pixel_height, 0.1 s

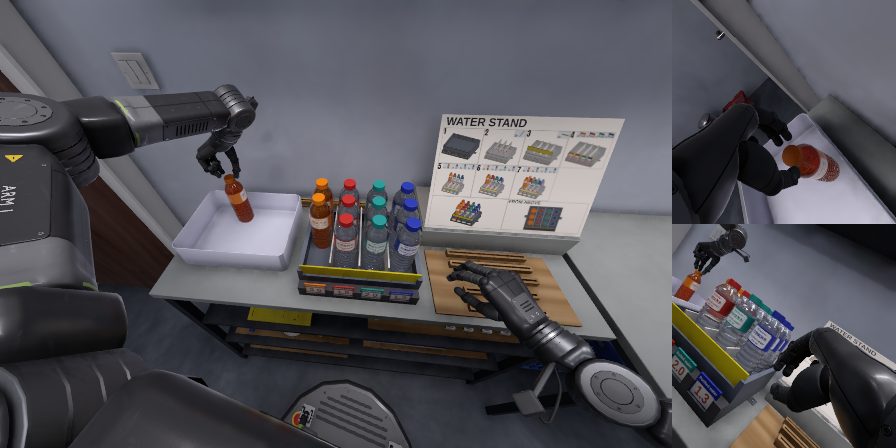R 244 436 226, -29 71 64, -29 -71 65, 16, tips 15 31 124, 24 62 126, 6 62 126, -10 40 66, -21 39 60. L -325 393 564, 0 100 0, 97 0 -24, 36, tips 15 -21 124, 24 -72 125, 6 -73 125, -10 -41 66, -21 -39 59. Base. Head 19 45. Camera 587, -1 74 67, 100 2 0

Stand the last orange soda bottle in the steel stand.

R457283151500500500501t500500500i500500500m500500500r500499500l500500500 L228176179500500500498t500499500i500502500m500503500l501500500 B500500500
